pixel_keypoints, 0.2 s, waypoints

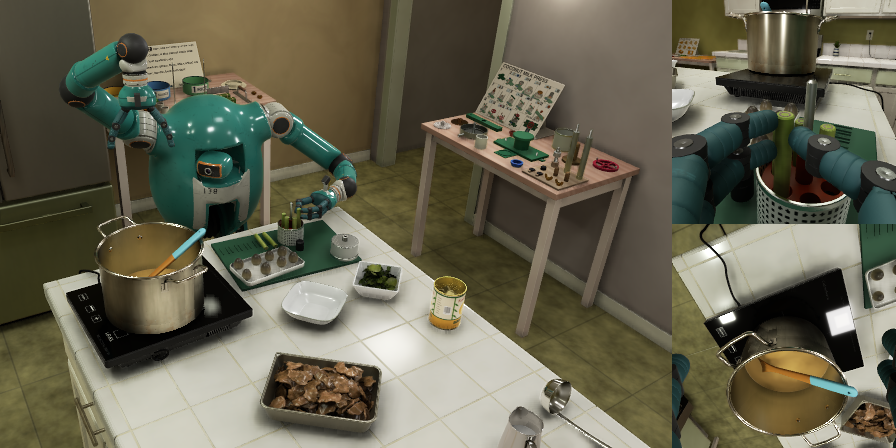R -499 -211 1704, -3 92 40, 96 -9 27, 126, tips 0 -75 146, 12 74 147, -12 74 147. L -109 -38 2080, -61 36 -70, -79 -33 52, 6, tips 0 12 145, 12 -12 146, -12 -12 146. Base. Camera 1115, 6 -87 -50

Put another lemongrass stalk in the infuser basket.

R302307500t500500500i500500500m500500500 L488464502462482501467485503t500489496i500509497m500509496
